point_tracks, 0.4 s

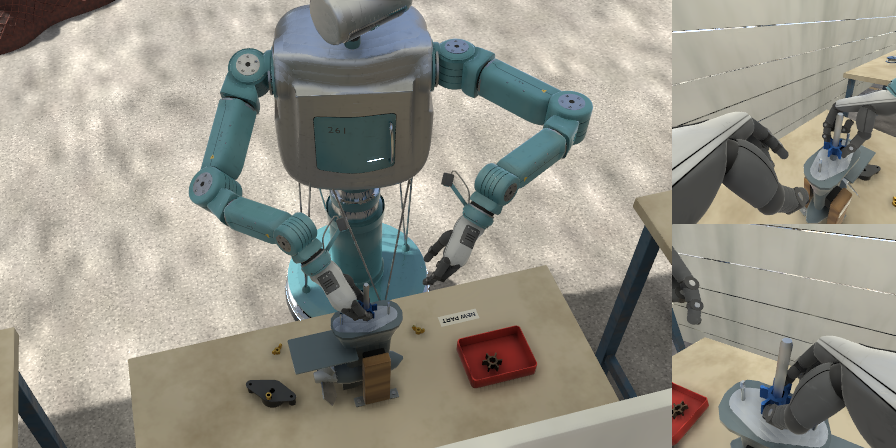R 62 177 1703, 56 46 69, 22 72 -66, 13, tips 15 25 124, 15 62 125, 7 45 63. L 190 92 1679, -54 51 67, 11 -75 65, 28, tips 15 -17 124, 16 -77 126, 6 -44 74. Base. Camera 1711, -4 -66 -75
0: (332.4, 284.4, 1.620)
1: (362.7, 301.9, 1.714)
2: (366.6, 314.5, 1.692)
3: (0.015, 0.025, 0.124)
4: (0.015, 0.062, 0.125)
5: (0.007, 0.045, 0.063)
10: (465.5, 239.1, 1.599)
11: (427.9, 258.7, 1.695)
12: (427.2, 277.1, 1.663)
13: (0.015, -0.017, 0.124)
14: (0.016, -0.077, 0.126)
15: (0.006, -0.044, 0.074)
base: (0.000, 0.000, 0.000)

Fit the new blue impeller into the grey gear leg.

0: (332.5, 286.5, 1.625)
1: (363.4, 306.3, 1.715)
2: (365.8, 313.9, 1.701)
3: (0.016, 0.031, 0.123)
4: (0.016, 0.056, 0.123)
5: (0.006, 0.044, 0.064)
10: (465.5, 239.1, 1.599)
11: (427.9, 258.7, 1.695)
12: (427.1, 277.1, 1.663)
15: (0.006, -0.043, 0.074)
